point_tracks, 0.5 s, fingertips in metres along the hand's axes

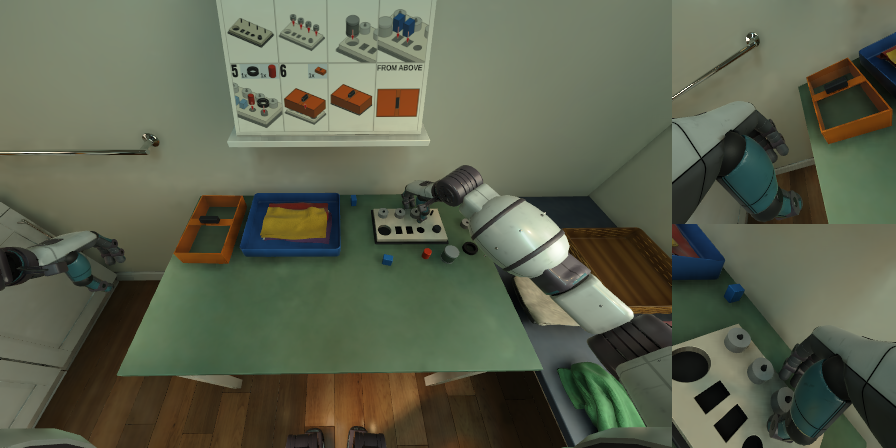R 280 -45 858, 12 58 80, -34 -74 58, 52, tips 21 22 153, 30 95 155, 6 94 155. L -549 115 584, 1 62 78, 26 75 -60, 56, tips 22 -19 154, 30 -96 155, 6 -96 155. Base. Head 0 52. Camera 692, 0 -61 -79
0: (419.0, 186.5, 0.761)
1: (419.0, 217.6, 0.837)
2: (408.1, 203.3, 0.879)
3 thumb: (0.021, 0.022, 0.153)
4 index: (0.030, 0.095, 0.155)
5 middle: (0.006, 0.094, 0.155)
10: (65.4, 242.7, 0.490)
11: (103.9, 284.6, 0.561)
12: (113.6, 257.1, 0.607)
13 thumb: (0.022, -0.019, 0.154)
14 index: (0.030, -0.096, 0.155)
15 middle: (0.006, -0.096, 0.155)
base: (0.000, 0.000, 0.000)
head: (-0.002, 0.909)

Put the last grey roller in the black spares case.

0: (423.1, 181.8, 0.745)
1: (422.7, 213.9, 0.821)
2: (411.6, 199.5, 0.863)
4 index: (0.030, 0.094, 0.155)
10: (65.5, 242.8, 0.490)
11: (104.0, 284.7, 0.561)
12: (113.7, 257.1, 0.607)
15 middle: (0.006, -0.095, 0.154)
